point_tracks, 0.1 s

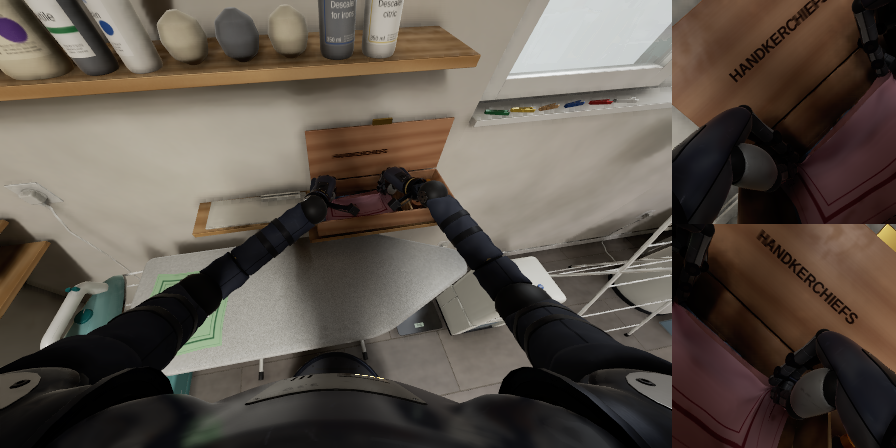R 161 -125 792, -20 22 96, -42 -90 12, 0, tips 15 36 124, 24 48 125, 6 45 124, -10 43 56, -22 42 51. L -17 -98 774, 7 19 98, -13 97 -18, 0, tips 15 -36 125, 23 -48 125, 6 -47 126, -10 -43 56, -22 -42 51. Base. Head 0 54. Camera 1602, 0 -58 -81
0: (396.2, 172.9, 0.678)
1: (381.9, 190.1, 0.791)
2: (379.4, 185.1, 0.793)
3: (0.015, 0.036, 0.124)
4: (0.024, 0.048, 0.125)
5: (0.006, 0.045, 0.124)
6: (-0.010, 0.043, 0.056)
7: (-0.022, 0.042, 0.051)
10: (326.5, 181.4, 0.656)
11: (329.7, 197.2, 0.772)
12: (330.4, 191.6, 0.776)
13: (0.015, -0.036, 0.125)
14: (0.023, -0.048, 0.125)
15: (0.006, -0.047, 0.126)
16: (-0.010, -0.043, 0.056)
17: (-0.022, -0.042, 0.051)
base: (0.000, 0.000, 0.000)
head: (0.000, 0.949)

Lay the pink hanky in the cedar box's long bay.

0: (396.1, 172.9, 0.678)
1: (381.9, 190.2, 0.791)
2: (379.3, 185.0, 0.793)
3: (0.015, 0.037, 0.123)
4: (0.024, 0.053, 0.125)
5: (0.006, 0.054, 0.125)
6: (-0.010, 0.042, 0.059)
7: (-0.021, 0.040, 0.053)
10: (326.4, 181.3, 0.656)
11: (329.6, 197.1, 0.772)
12: (330.4, 191.6, 0.776)
13: (0.015, -0.040, 0.123)
14: (0.024, -0.053, 0.125)
15: (0.006, -0.053, 0.125)
16: (-0.010, -0.042, 0.059)
17: (-0.021, -0.041, 0.053)
